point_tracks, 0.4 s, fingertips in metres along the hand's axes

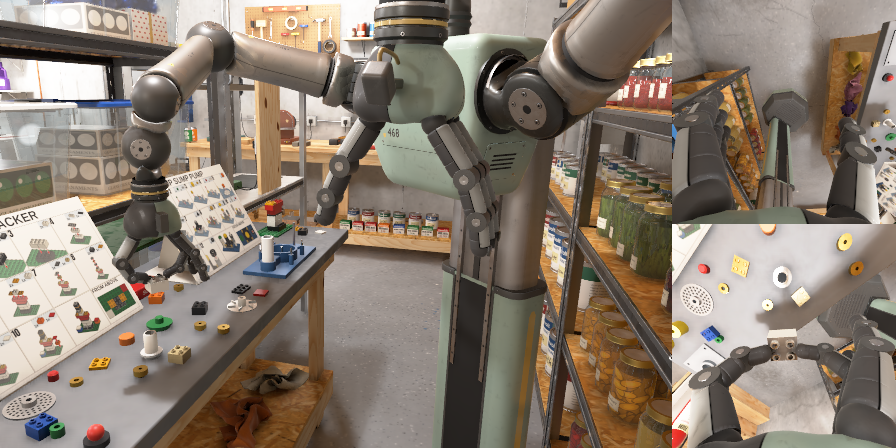R -315 98 883, -2 96 27, 77 -15 61, 25, tips 0 -23 130, 23 78 145, 0 20 131, -23 79 144. L 58 -5 447, -1 96 26, -90 -13 42, 126, tips 0 76 145, 23 -74 147, 0 -74 147, -23 -74 147. Base. Camera 502, 1 -97 -25
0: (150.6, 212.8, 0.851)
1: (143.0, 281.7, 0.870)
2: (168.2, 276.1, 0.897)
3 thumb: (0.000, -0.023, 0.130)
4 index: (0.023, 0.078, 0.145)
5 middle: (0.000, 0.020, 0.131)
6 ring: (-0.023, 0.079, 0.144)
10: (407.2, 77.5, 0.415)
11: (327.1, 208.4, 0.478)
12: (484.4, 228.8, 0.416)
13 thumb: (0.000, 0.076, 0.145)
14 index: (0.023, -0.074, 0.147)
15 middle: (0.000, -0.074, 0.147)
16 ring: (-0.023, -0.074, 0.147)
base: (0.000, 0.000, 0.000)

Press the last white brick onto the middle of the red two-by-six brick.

0: (150.8, 211.7, 0.858)
1: (147.4, 279.4, 0.880)
2: (164.1, 275.7, 0.898)
3 thumb: (0.000, -0.014, 0.125)
5 middle: (0.000, 0.007, 0.125)
6 ring: (-0.023, 0.078, 0.145)
10: (403.4, 73.6, 0.422)
11: (325.2, 203.8, 0.484)
12: (479.9, 222.3, 0.422)
base: (-0.044, -0.076, -0.201)
